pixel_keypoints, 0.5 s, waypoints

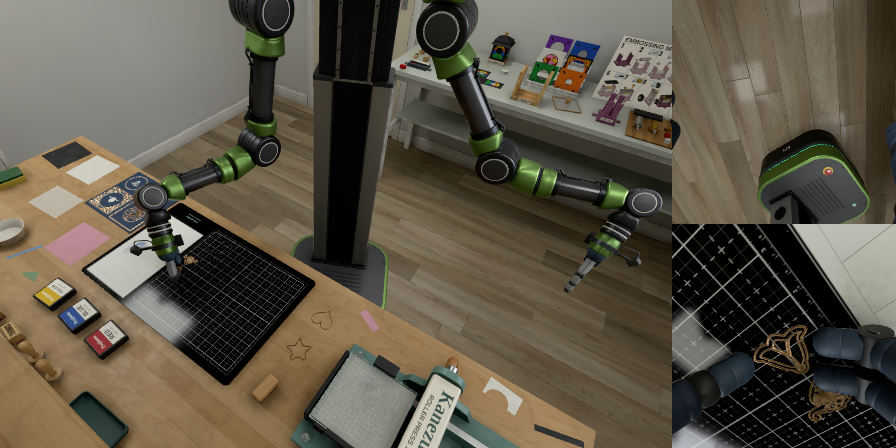R -466 136 1082, -4 70 71, -39 -67 63, 32, tips 0 -25 129, 12 24 131, -12 24 130. L 688 138 1042, -3 71 71, -75 45 -48, 126, tips 0 75 145, 12 -74 147, -12 -74 147. Base. Camera 898, 4 -70 -71

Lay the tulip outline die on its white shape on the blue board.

R329530505342583503339559507t500500500i500500500m500501500 L765529500 B500500500
